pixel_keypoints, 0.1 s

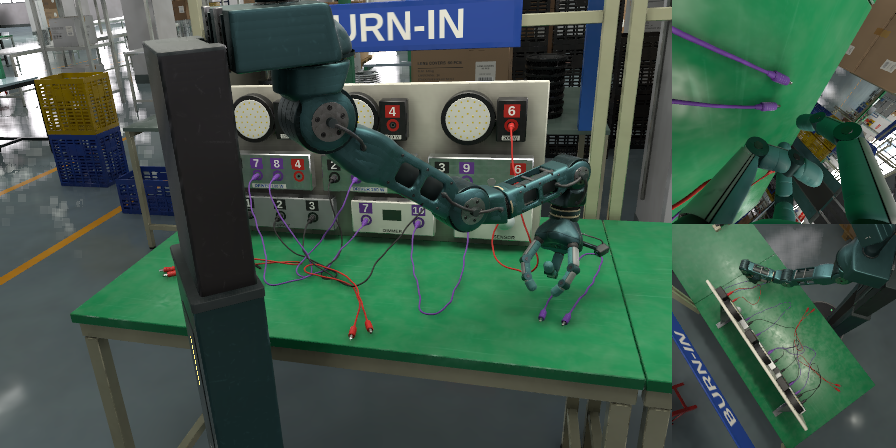R 425 131 1210, -35 90 -26, -44 -40 -81, 37, tips 0 30 106, 22 13 152, -22 13 152. Base. Camera 676, -7 -92 -39

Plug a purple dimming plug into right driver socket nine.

R721520502709605500705593504t500500500i500500500m500500500 B500500500
